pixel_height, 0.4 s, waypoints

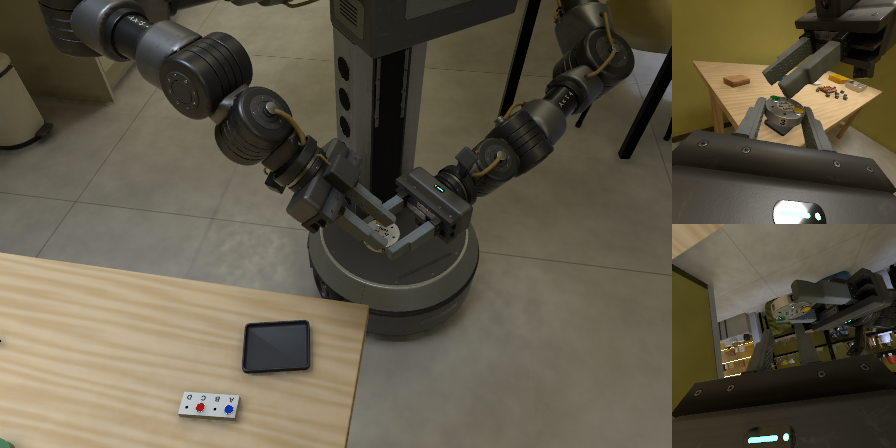R 42 511 438, 73 65 -22, 33 -5 94, 30. L 46 549 456, -80 4 -60, -60 0 80, 49. Camera 707, -2 75 66, 100 3 0

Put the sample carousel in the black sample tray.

R377205228507518518536 L381236158499487500490
